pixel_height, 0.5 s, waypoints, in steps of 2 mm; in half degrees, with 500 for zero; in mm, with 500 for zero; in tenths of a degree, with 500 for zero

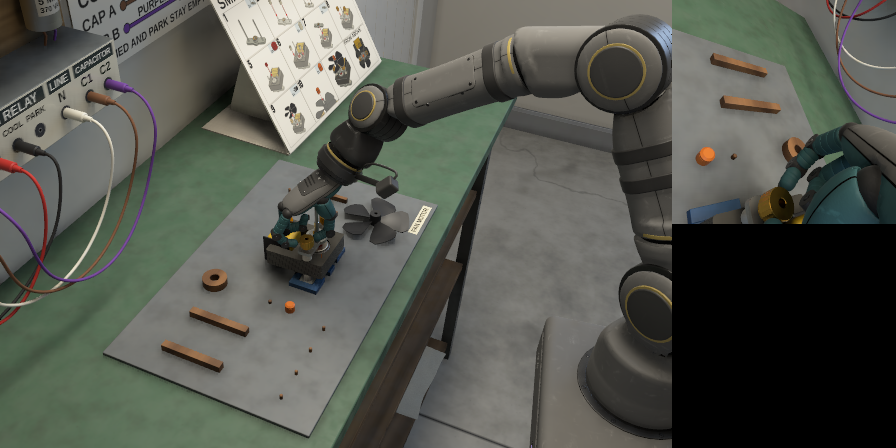R -22 673 776, 3 100 -2, -97 2 -25, 12, tips 13 22 91, 17 56 92, 6 37 59. Base. Camera 1608, 2 63 77, 100 -3 0

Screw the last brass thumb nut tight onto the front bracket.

R304243468500500500488t496511498i504488498m500500499 B501501500
